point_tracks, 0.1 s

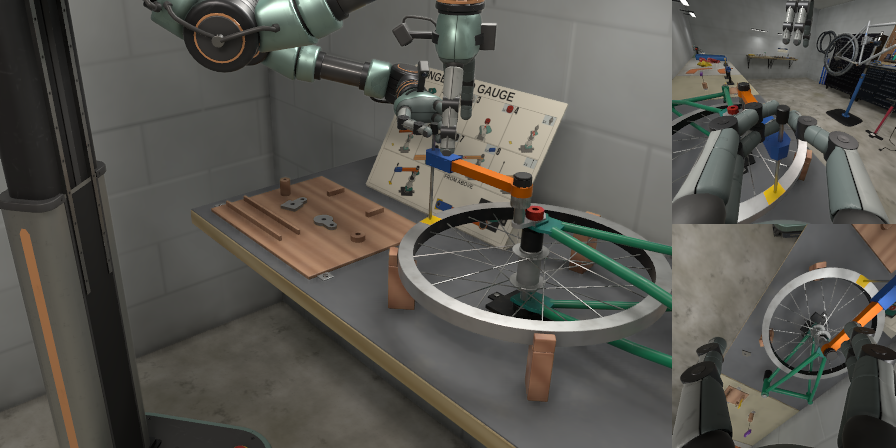R 156 -131 950, 2 90 44, 24 -43 87, 126, tips 0 -75 146, 12 74 147, -12 74 147. L 162 -156 1201, 11 49 -86, -99 3 -12, 5, tips 0 11 145, 12 -13 147, -12 -10 146. Base. Camera 1461, -2 -90 -44
0: (457.4, 32.2, 0.898)
1: (446.8, 142.4, 0.886)
2: (457.1, 108.1, 1.014)
3: (0.000, -0.075, 0.146)
4: (0.012, 0.074, 0.147)
5: (-0.012, 0.074, 0.147)
10: (416.4, 104.9, 1.305)
11: (424.2, 129.9, 1.200)
12: (439.1, 129.7, 1.203)
13: (0.000, 0.011, 0.145)
14: (0.012, -0.013, 0.147)
15: (-0.012, -0.010, 0.146)
base: (0.000, 0.000, 0.000)

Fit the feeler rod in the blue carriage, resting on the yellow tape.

0: (457.4, 32.0, 0.897)
1: (446.7, 142.2, 0.886)
2: (457.0, 107.9, 1.014)
10: (416.5, 104.9, 1.305)
11: (425.9, 129.9, 1.200)
12: (437.6, 129.7, 1.203)
13: (0.000, -0.003, 0.139)
14: (0.012, 0.000, 0.142)
15: (-0.012, 0.001, 0.142)
